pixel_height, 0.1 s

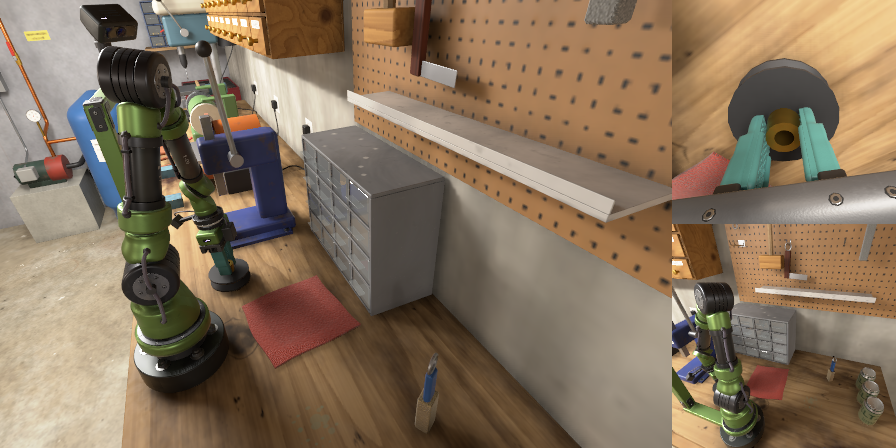R -300 545 712, 9 100 -1, 0 1 100, 29. Camera 595, -3 52 85, 100 5 0

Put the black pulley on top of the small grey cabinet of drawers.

R226255077500500499472
